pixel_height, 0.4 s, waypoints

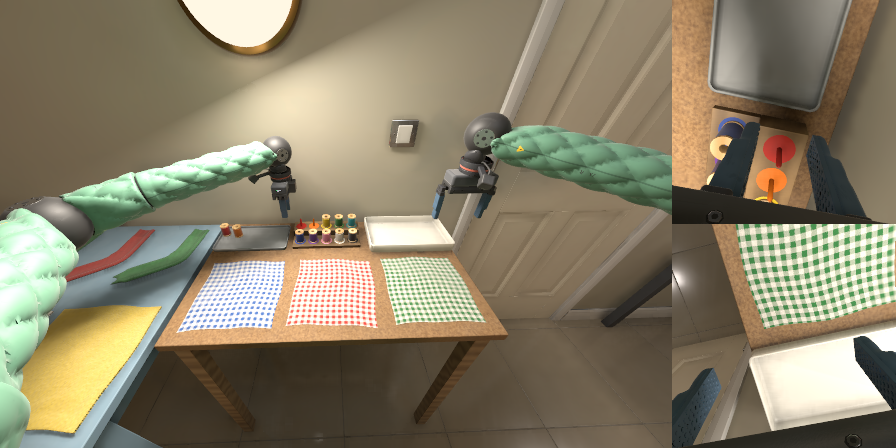R 333 337 519, 0 100 0, -100 0 -4, 110. L -178 423 673, 0 100 0, -3 0 100, 40. Base. Camera 531, 0 58 81, 100 0 0

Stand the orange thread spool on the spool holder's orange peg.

R456212194500500500500 L239215092500499500500 B500500500
